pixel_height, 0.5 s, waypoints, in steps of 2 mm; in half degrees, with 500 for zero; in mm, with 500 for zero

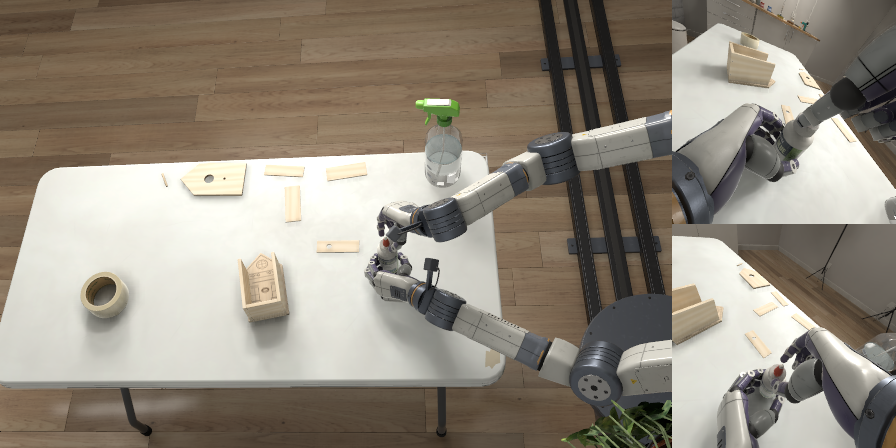R -44 1391 723, -30 94 -16, -46 0 89, 17, tips 15 24 124, 16 69 125, 6 43 74, -10 40 66, -21 39 60. L -48 1473 715, -8 50 86, 100 0 9, 38, tips 16 -18 124, 21 -71 126, 4 -71 125, -13 -67 122, -27 -68 110. Camera 2268, -10 87 48, 99 11 0

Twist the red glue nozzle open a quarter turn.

R385239439500500500491t500506501i500494500m500500500r500500501l500500500 L386258398500500500486t501488498i500507499m500503499r500502499l500500500
